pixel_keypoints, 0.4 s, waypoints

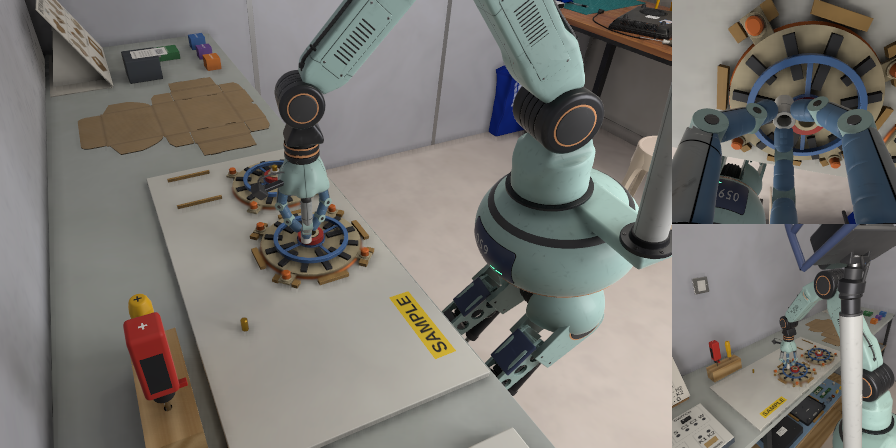R -57 6 974, 0 81 59, -16 -58 80, 15, tips 0 -15 146, 13 8 146, -14 8 146. Base. Camera 678, 0 -80 -60

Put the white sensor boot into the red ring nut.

R469405533473491538471481525t500503498i495498498m506496497 B500500500
